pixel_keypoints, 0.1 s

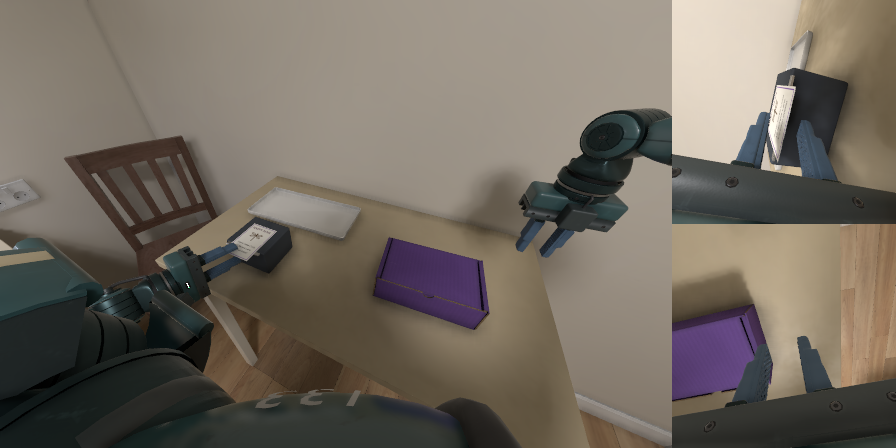R 379 44 428, 0 77 64, 93 24 -29, 30. L -244 72 528, 65 -38 66, -5 84 53, 30. Base. Camera 468, 0 -77 -64

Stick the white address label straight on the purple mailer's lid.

R738452500 L343582510400553508396529509 B500500500
